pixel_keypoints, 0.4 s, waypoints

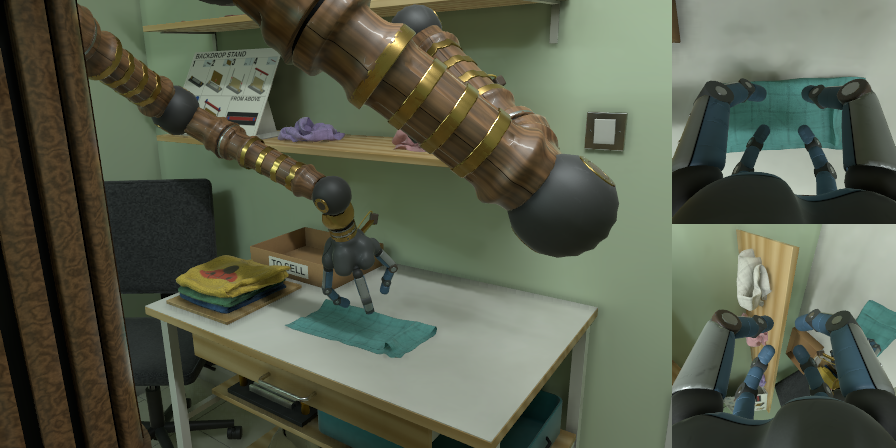R 226 -192 1133, 36 38 85, -81 59 8, 49, tips 0 -34 179, 35 0 179, 0 34 179, -35 0 179. L 66 165 1344, 26 79 55, 95 -32 0, 74, tips 0 47 179, 47 0 179, 0 -46 179, -47 0 179. Base. Camera 617, -4 -96 -28

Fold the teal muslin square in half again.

R600302500628338500597371500t500501500i500500500m500500500r500500500 L517577510548625509513643509t500500500i499500500m500500500r501500500 B500500500
